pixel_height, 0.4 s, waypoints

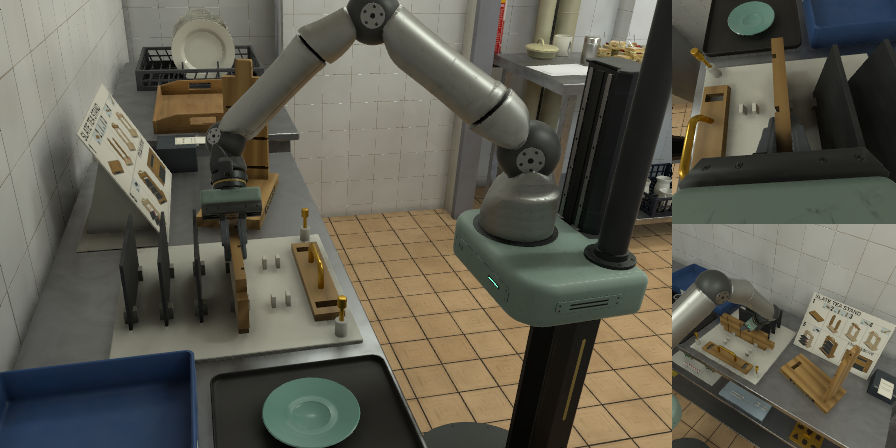R -173 553 978, 14 76 -63, -98 0 -22, 17. Base. Camera 650, 1 45 89, 100 -2 0

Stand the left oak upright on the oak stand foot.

R234250102500500500483 B500500500
